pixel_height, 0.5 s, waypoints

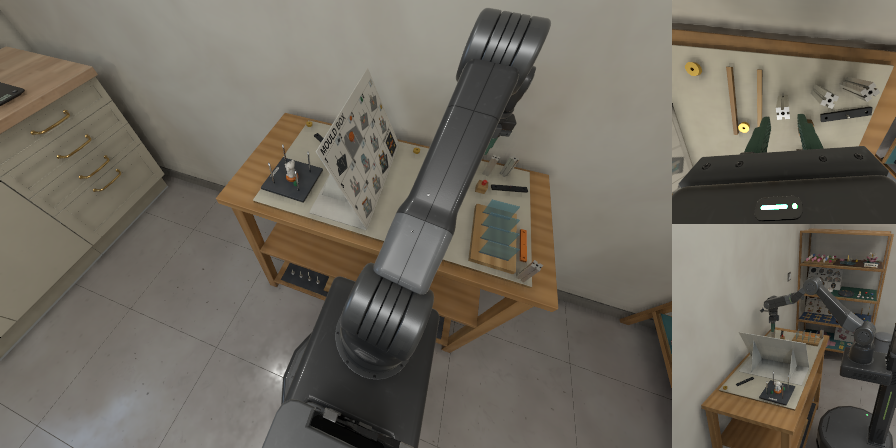R 455 604 706, 0 100 0, 98 0 -19, 38. Base. Camera 729, 0 82 57, 100 0 0

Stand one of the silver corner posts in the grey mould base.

R470160072500500499500
